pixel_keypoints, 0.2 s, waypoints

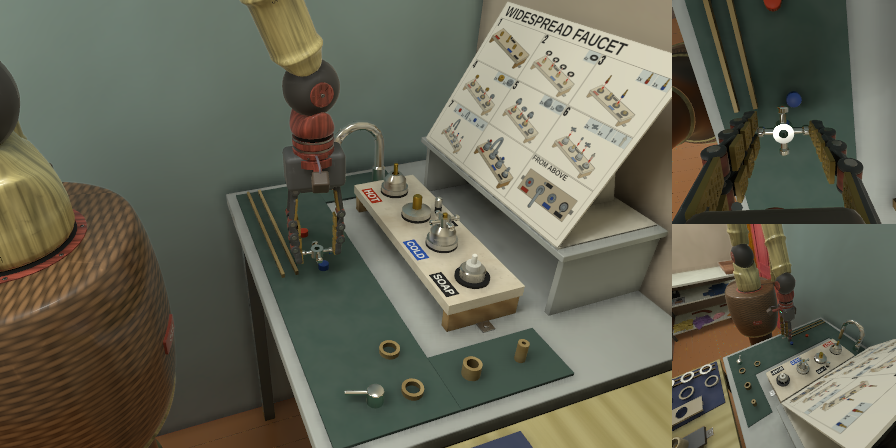R -32 35 909, 1 84 55, 98 -12 16, 54. Camera 599, -1 -84 -55

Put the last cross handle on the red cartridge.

R491414519474506523510505512
